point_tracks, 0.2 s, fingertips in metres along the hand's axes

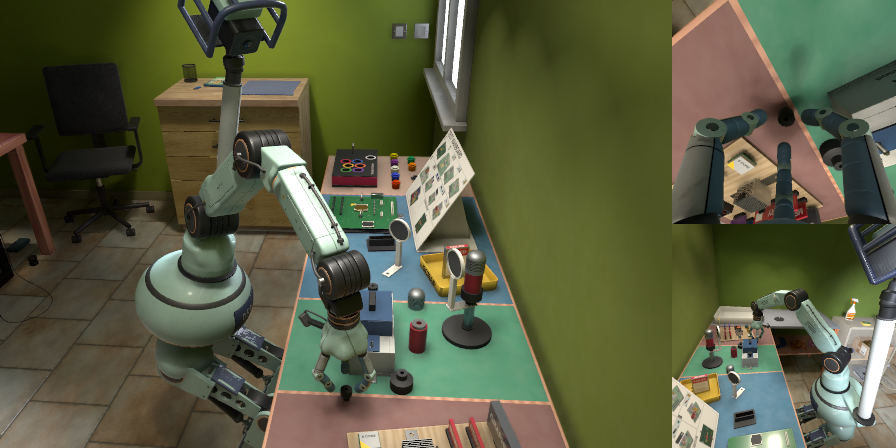R 17 308 1031, 2 88 48, 89 -24 40, 46, tips 0 -31 147, 27 15 146, -27 16 147. Base. Camera 820, -2 -88 -48
0: (343.1, 331.7, 0.973)
1: (329.1, 384.7, 1.018)
2: (358.1, 372.8, 1.044)
3 thumb: (0.000, -0.031, 0.147)
4 index: (0.027, 0.015, 0.146)
5 middle: (-0.027, 0.016, 0.147)
base: (0.000, 0.000, 0.000)

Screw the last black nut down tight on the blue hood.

0: (343.4, 332.4, 0.973)
1: (329.5, 385.3, 1.018)
2: (358.4, 373.5, 1.044)
3 thumb: (0.000, -0.031, 0.146)
